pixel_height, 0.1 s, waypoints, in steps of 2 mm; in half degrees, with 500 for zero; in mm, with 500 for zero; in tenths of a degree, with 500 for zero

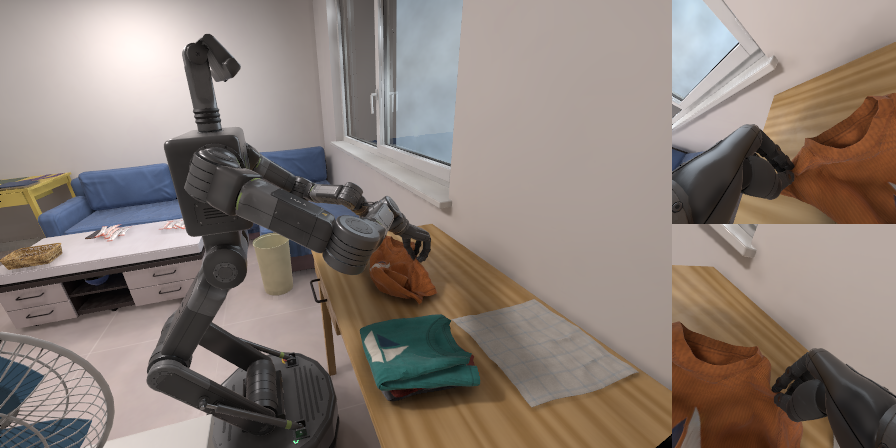R 227 506 887, 8 100 3, 94 -8 32, 0, tips 15 41 124, 25 50 125, 2 47 125, -12 47 122, -27 49 110. L 121 505 1071, 5 100 5, -72 7 -69, 0, tips 15 -39 124, 21 -50 126, 5 -50 126, -12 -47 122, -27 -49 110. Base. Camera 1362, -3 39 92, 100 7 0

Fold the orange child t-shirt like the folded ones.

R415253432t503529486i495484492m503492495r500501500l500501500 L376232432500500500501t504470485i498519491m500509495r500499500l500499500 B500500500
